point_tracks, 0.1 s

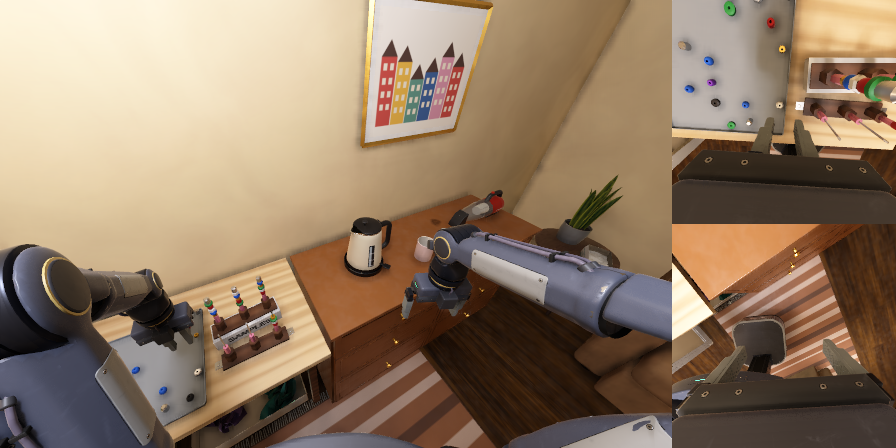R 232 216 556, 0 80 60, 100 -3 4, 110. L -413 315 598, 1 80 60, 89 -28 36, 28. Base. Camera 1568, 0 -80 -60
0: (442.2, 278.6, 0.484)
1: (402.7, 311.4, 0.554)
2: (454.1, 308.9, 0.559)
10: (158.8, 316.0, 0.526)
11: (190.5, 336.8, 0.607)
12: (169.8, 345.3, 0.589)
base: (0.000, 0.000, 0.000)

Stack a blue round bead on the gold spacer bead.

0: (442.1, 278.6, 0.484)
1: (402.7, 311.4, 0.554)
2: (454.2, 308.9, 0.559)
10: (142.7, 332.4, 0.522)
11: (176.5, 351.2, 0.602)
12: (155.3, 360.1, 0.585)
